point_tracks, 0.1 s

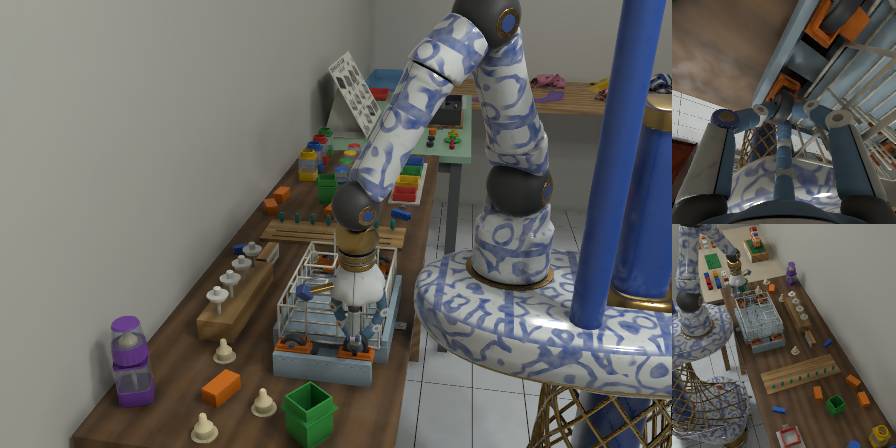R 38 186 1059, 3 85 53, 18 -52 83, 17, tips 0 -19 147, 15 9 146, -12 7 147. Base. Camera 686, -1 -91 -41
0: (356.4, 276.0, 0.996)
1: (355.7, 340.6, 1.044)
2: (359.0, 325.8, 1.075)
3: (0.000, -0.019, 0.147)
4: (0.015, 0.009, 0.146)
5: (-0.012, 0.007, 0.147)
base: (0.000, 0.000, 0.000)

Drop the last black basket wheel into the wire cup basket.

0: (356.3, 280.9, 1.000)
1: (356.3, 341.8, 1.054)
2: (358.2, 333.1, 1.072)
3: (0.000, -0.014, 0.145)
4: (0.015, 0.006, 0.146)
5: (-0.010, 0.002, 0.145)
